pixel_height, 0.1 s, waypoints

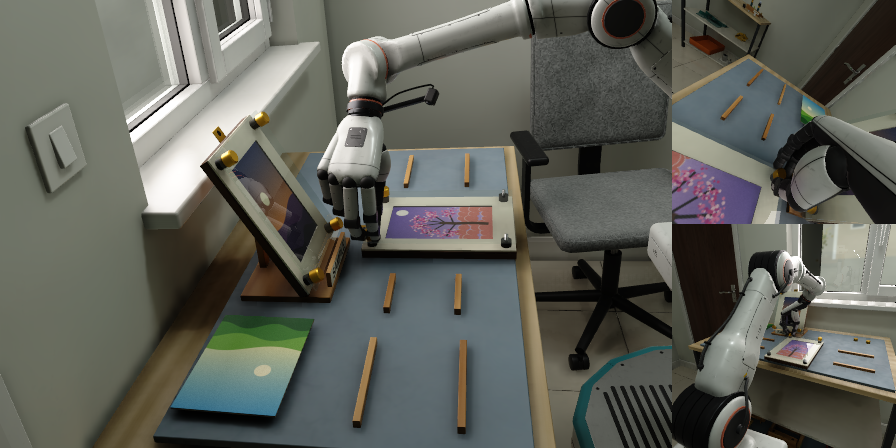R 5 564 1051, 0 100 1, -35 1 -94, 12, tips 22 51 176, 33 85 178, 9 85 177, -14 57 89, -30 57 80. Base. Camera 632, -5 47 88, 99 10 0

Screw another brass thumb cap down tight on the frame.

R371227064500517500488t503525490i497486495m500488495r500501495l500501496 B500500500
